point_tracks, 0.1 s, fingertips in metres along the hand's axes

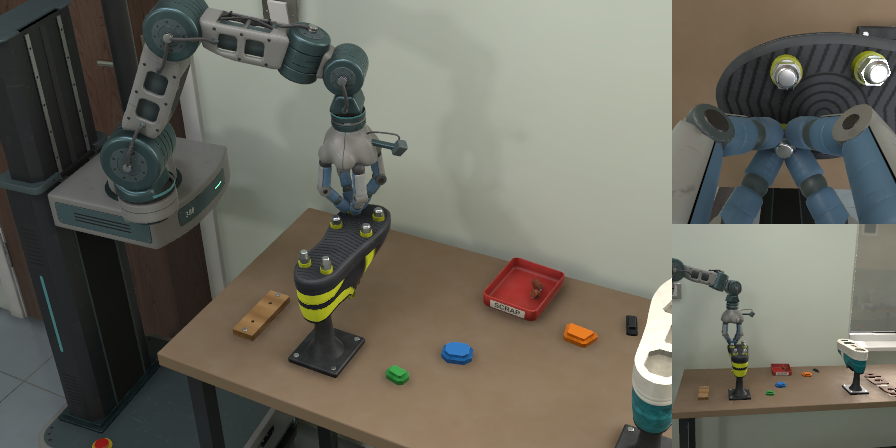R 30 -39 1740, 5 83 56, -96 20 -21, 10, tips 0 -14 156, 15 0 157, 0 15 156, -14 0 157. Base. Camera 1157, -5 -83 -56
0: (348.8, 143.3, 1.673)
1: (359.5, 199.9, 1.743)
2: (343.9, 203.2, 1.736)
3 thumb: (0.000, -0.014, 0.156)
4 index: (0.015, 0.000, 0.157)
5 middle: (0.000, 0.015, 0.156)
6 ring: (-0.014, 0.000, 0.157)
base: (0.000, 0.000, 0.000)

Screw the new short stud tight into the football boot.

0: (348.8, 143.4, 1.673)
1: (357.9, 200.7, 1.741)
2: (345.5, 202.4, 1.738)
3 thumb: (0.000, -0.015, 0.156)
4 index: (0.016, 0.000, 0.157)
5 middle: (0.000, 0.016, 0.156)
6 ring: (-0.015, 0.000, 0.157)
